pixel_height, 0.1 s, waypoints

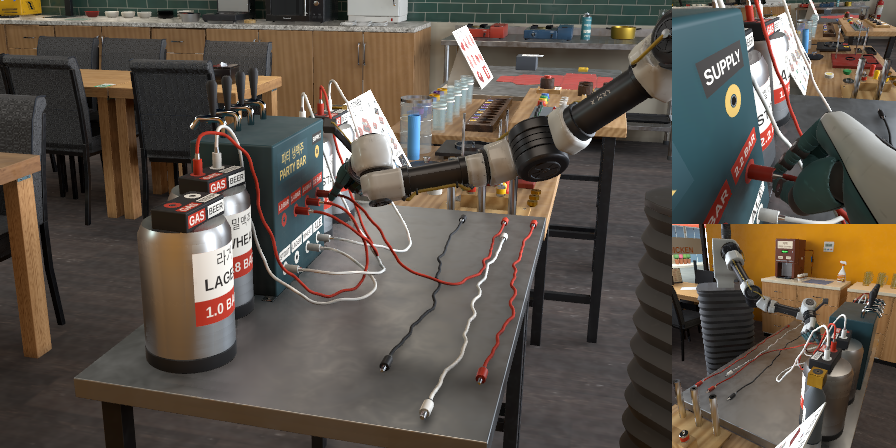R -7 482 1764, -54 76 37, 40 -15 90, 0, tips 11 40 124, 16 57 127, 6 45 62, -10 43 56, -22 42 51. Base. Camera 630, 0 30 95, 100 0 0

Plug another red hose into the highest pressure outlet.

R332192148500498500500t506516494i503479491m500499501r500500500l501499500 B500500500
